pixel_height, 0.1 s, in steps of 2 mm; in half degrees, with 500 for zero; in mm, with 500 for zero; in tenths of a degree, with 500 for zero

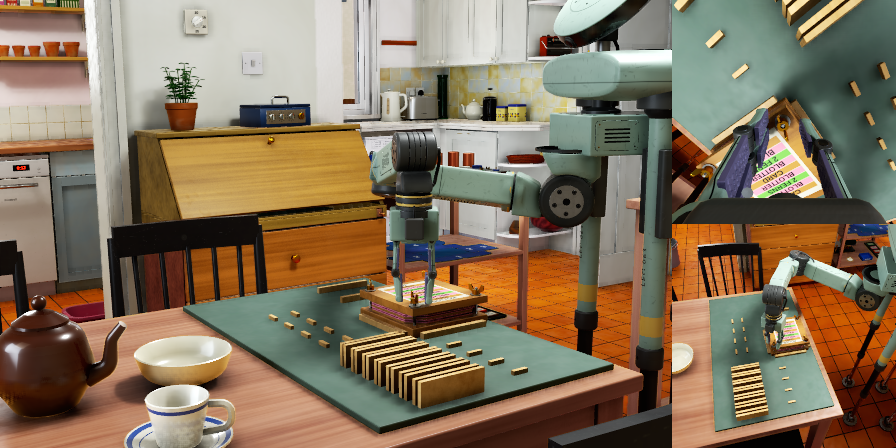R 131 355 1396, 0 100 -1, -100 0 8, 38. Base. Camera 1199, 0 16 99, 100 2 0

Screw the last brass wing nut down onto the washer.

R413290422500501500483 B500500500
